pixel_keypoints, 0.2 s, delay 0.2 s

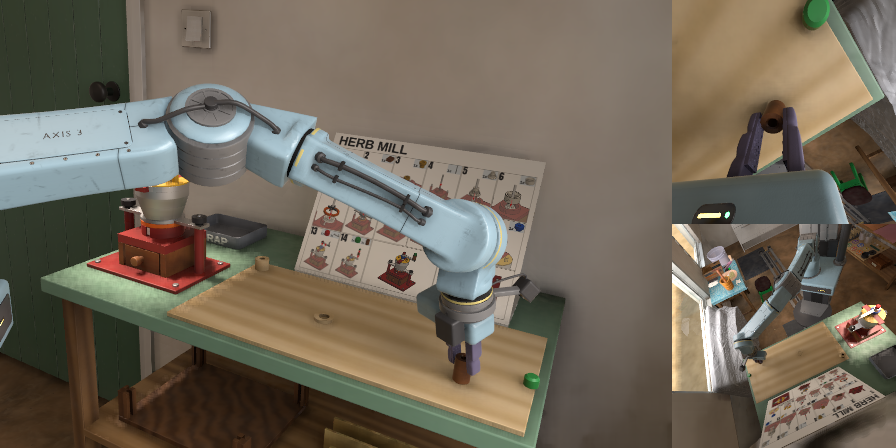R 180 187 733, 14 89 43, 56 29 -78, 22. Base. Camera 429, 7 -95 -30

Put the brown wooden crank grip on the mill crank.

R605520505604631495615640520 B500500500
